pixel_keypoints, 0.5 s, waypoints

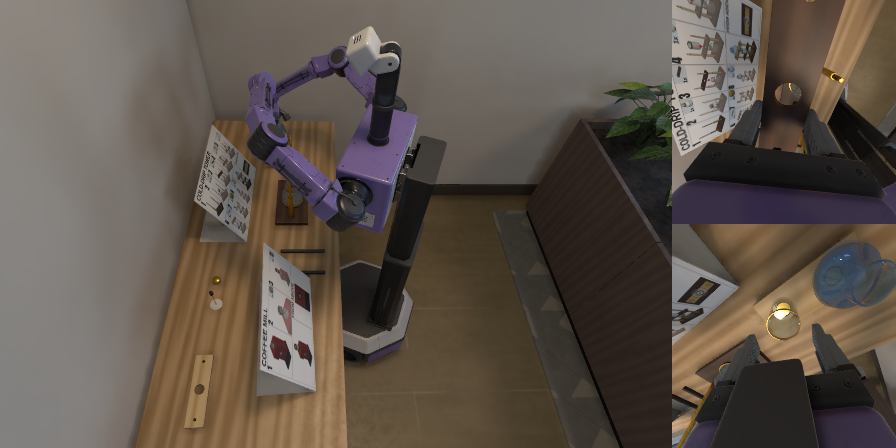R -285 -408 1828, -4 60 80, 37 -73 57, 76. L -257 -342 1530, -4 60 80, 100 -1 5, 57. Base. Camera 2109, 4 -60 -80

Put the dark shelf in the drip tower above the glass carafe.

R434332500 L428327507441366507423366507 B500500500
